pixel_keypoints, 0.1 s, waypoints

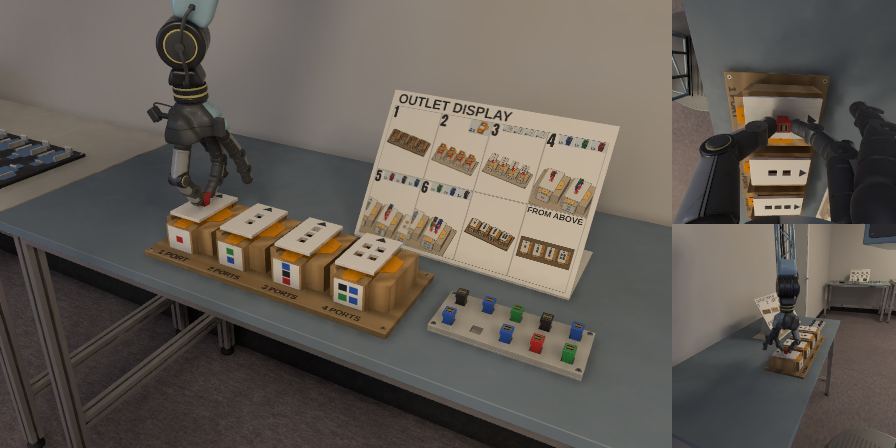R -251 -64 1148, 1 87 49, 49 -43 76, 15, tips 0 -21 175, 30 94 176, 0 17 177, -30 95 176. Camera 577, 1 -89 -46

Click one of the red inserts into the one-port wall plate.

R360361501364452506371447496t500508497i500500500m500487495r500500500
